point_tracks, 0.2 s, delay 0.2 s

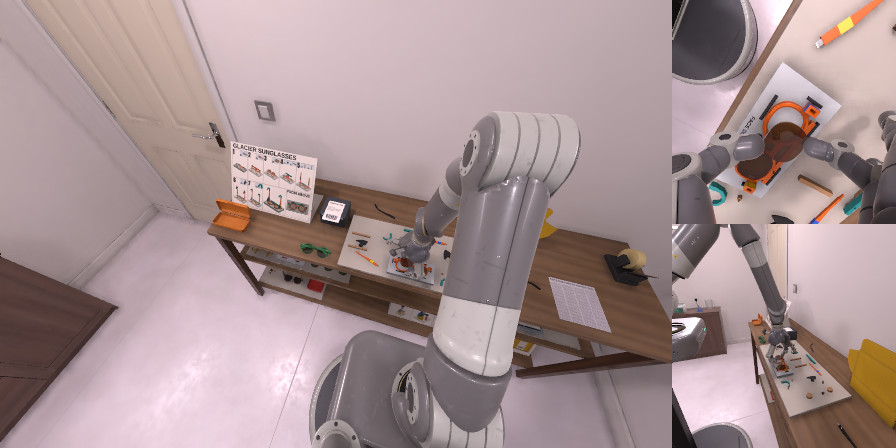R 278 154 907, -1 58 82, -26 -79 56, 39, tips 0 -32 158, 30 108 169, 0 30 160, -30 108 169. Base. Camera 869, 0 -61 -80
0: (414.5, 247.2, 0.809)
1: (409.0, 268.9, 0.890)
2: (402.5, 255.6, 0.923)
3: (0.000, -0.032, 0.158)
4: (0.030, 0.108, 0.169)
5: (0.000, 0.030, 0.160)
6: (-0.030, 0.108, 0.169)
base: (0.000, 0.000, 0.000)

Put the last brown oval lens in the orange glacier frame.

0: (411.5, 248.4, 0.812)
1: (405.4, 268.3, 0.898)
2: (400.5, 258.1, 0.922)
3: (0.000, -0.030, 0.157)
5: (0.000, 0.026, 0.159)
